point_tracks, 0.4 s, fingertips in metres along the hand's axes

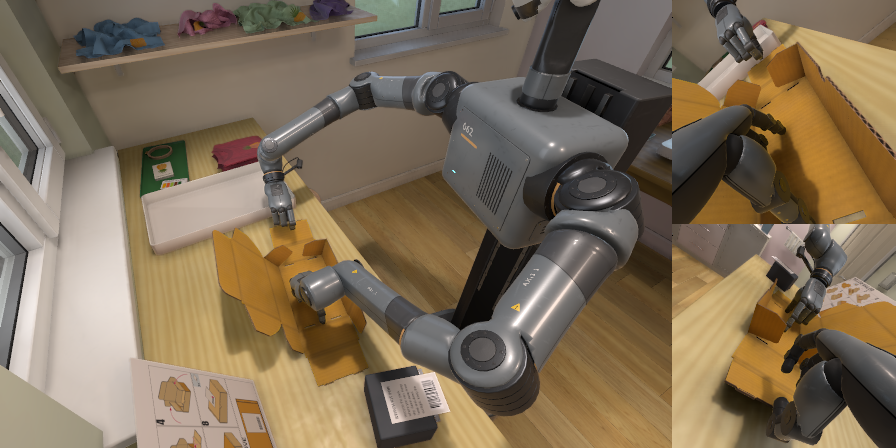R -150 3 1073, 6 83 55, 23 52 -82, 17, tips 18 24 107, 26 73 109, 6 44 75, -13 40 66. L -64 204 908, 1 72 69, 48 60 -64, 72, tips 17 14 122, 29 -106 123, 6 -44 75, -13 -40 67. Base. Camera 783, -2 -73 -69
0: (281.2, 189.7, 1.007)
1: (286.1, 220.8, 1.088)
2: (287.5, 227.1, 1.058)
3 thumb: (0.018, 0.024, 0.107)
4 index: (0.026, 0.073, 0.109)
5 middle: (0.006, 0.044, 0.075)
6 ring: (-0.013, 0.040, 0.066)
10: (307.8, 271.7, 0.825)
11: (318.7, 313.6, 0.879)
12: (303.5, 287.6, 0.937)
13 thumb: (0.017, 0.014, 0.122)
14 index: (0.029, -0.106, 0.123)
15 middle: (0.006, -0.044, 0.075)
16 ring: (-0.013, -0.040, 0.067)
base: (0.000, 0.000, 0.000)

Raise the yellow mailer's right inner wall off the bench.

0: (281.0, 195.8, 1.032)
1: (285.7, 224.5, 1.118)
2: (287.2, 231.8, 1.085)
3 thumb: (0.018, 0.021, 0.108)
4 index: (0.026, 0.073, 0.110)
6 ring: (-0.013, 0.040, 0.067)
10: (308.3, 276.3, 0.833)
11: (318.1, 315.2, 0.891)
12: (305.4, 293.5, 0.941)
13 thumb: (0.018, 0.004, 0.125)
14 index: (0.028, -0.097, 0.126)
16 ring: (-0.013, -0.040, 0.068)
base: (0.000, 0.000, -0.001)
